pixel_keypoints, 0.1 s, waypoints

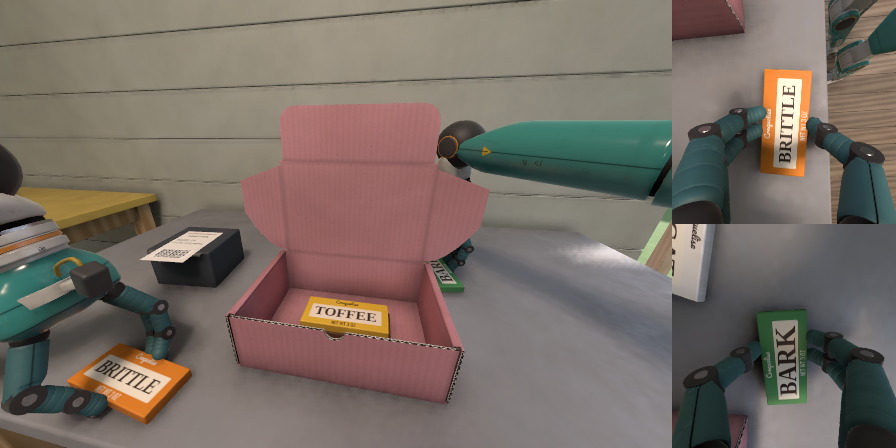R 205 79 471, 3 88 48, 100 -2 -2, 48, tips 0 -33 145, 12 31 146, -12 32 146. L -235 165 253, 32 89 32, -29 42 -86, 44, tips 0 33 145, 12 -27 145, -12 -30 147. Base. Head 0 22. Camera 267, 0 -93 -37

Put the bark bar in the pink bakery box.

R608478501584554500608555501t500530490i500476494m500480495 L215590502266751530313688478t500470490i500520495m500521494 B500500500 E501499
